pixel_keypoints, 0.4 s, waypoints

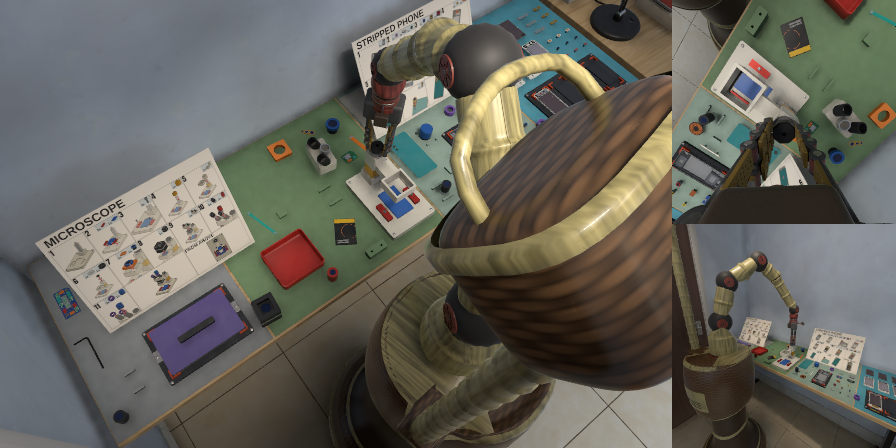R 108 -207 1367, -3 46 89, -97 -21 8, 33. Base. Camera 2092, 3 -46 -89

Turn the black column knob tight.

R545335500544381501536378499 B500501500
